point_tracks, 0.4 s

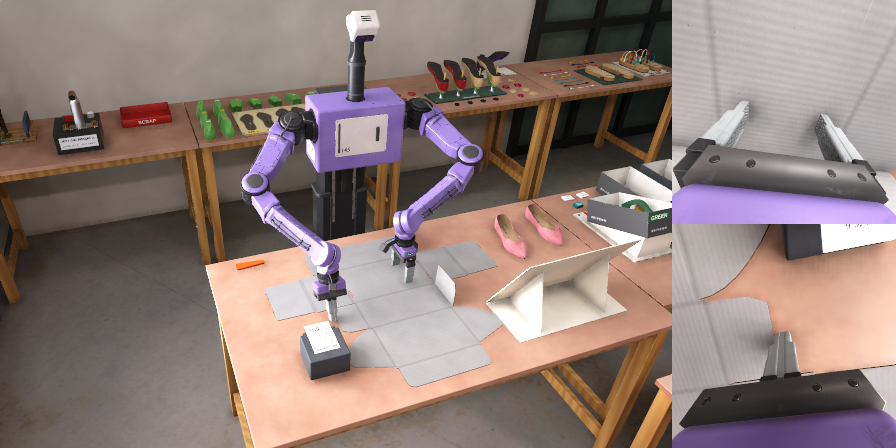R -11 295 1777, 10 96 28, -94 18 -30, 0. L 234 165 1980, -1 83 56, -35 -53 78, 94. Base. Camera 1255, 1 -83 -56
0: (327.9, 280.6, 1.744)
1: (334.6, 314.8, 1.780)
2: (328.7, 316.3, 1.774)
10: (403.5, 242.1, 1.913)
11: (394.0, 260.2, 2.024)
12: (408.1, 279.2, 1.936)
base: (0.000, 0.000, 0.000)

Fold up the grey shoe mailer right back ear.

0: (330.7, 281.5, 1.748)
1: (337.3, 315.6, 1.784)
2: (331.4, 317.0, 1.778)
10: (403.2, 244.6, 1.919)
11: (393.8, 262.5, 2.030)
12: (407.8, 281.5, 1.942)
base: (0.000, 0.000, -0.001)
